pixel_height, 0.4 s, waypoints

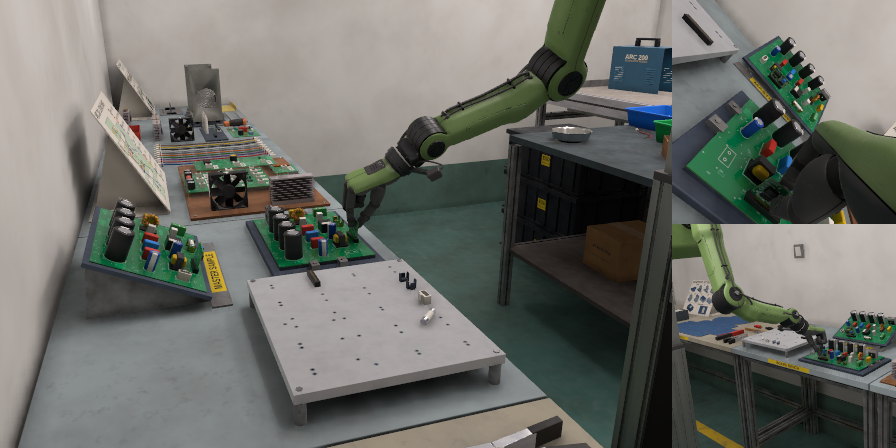R 32 399 1166, -24 95 21, -95 -18 -26, 0, tips 15 39 124, 16 54 126, 6 45 63, -10 43 56. Base. Camera 414, -1 33 94, 100 2 0

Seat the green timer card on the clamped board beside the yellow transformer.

R354220015500500500500t503514495i502485494m500500500r500500500 B500500500
